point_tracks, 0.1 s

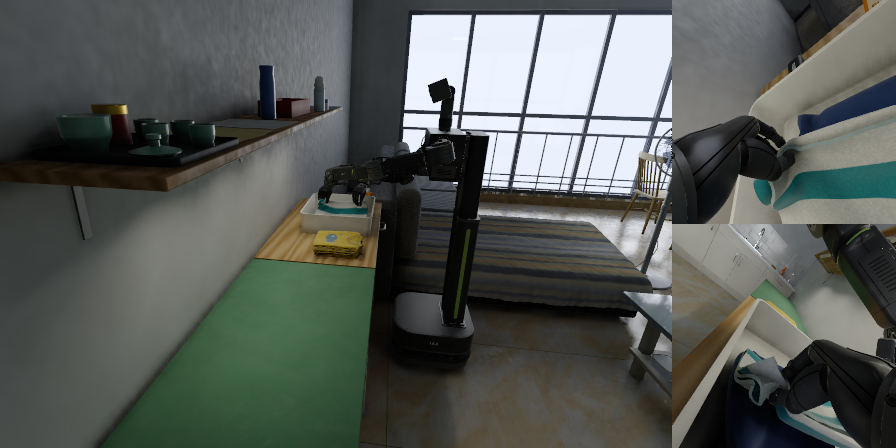R 132 -111 2074, -13 98 12, -39 6 -92, 4, tips 13 26 105, 18 43 106, 3 43 107, -10 36 101, -23 39 92. L -54 -123 2107, -13 96 25, 32 27 -91, 0, tips 17 -43 101, 17 -61 105, 2 -48 109, -11 -46 102, -24 -70 92. Base. Camera 1500, 2 -94 -35
0: (361.8, 181.5, 2.060)
1: (359.6, 203.1, 2.085)
2: (358.1, 203.1, 2.063)
3: (0.013, 0.026, 0.105)
4: (0.018, 0.043, 0.106)
5: (0.003, 0.043, 0.107)
6: (-0.010, 0.036, 0.101)
7: (-0.023, 0.039, 0.092)
10: (327.9, 180.1, 2.078)
11: (325.9, 201.6, 2.098)
12: (324.8, 200.8, 2.116)
13: (0.017, -0.043, 0.101)
14: (0.017, -0.061, 0.105)
15: (0.002, -0.048, 0.109)
16: (-0.011, -0.046, 0.102)
17: (-0.024, -0.070, 0.092)
base: (0.000, 0.000, 0.000)

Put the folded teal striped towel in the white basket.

0: (361.7, 184.1, 2.082)
1: (359.6, 205.3, 2.109)
2: (358.4, 205.5, 2.091)
3: (0.019, 0.073, 0.075)
4: (0.014, 0.016, 0.089)
5: (0.006, 0.025, 0.097)
6: (-0.009, 0.032, 0.099)
10: (328.7, 182.4, 2.104)
11: (326.4, 203.6, 2.122)
12: (325.3, 202.9, 2.140)
13: (0.019, -0.074, 0.076)
14: (0.017, -0.046, 0.101)
15: (0.005, -0.025, 0.096)
16: (-0.011, -0.045, 0.102)
17: (-0.023, -0.070, 0.092)
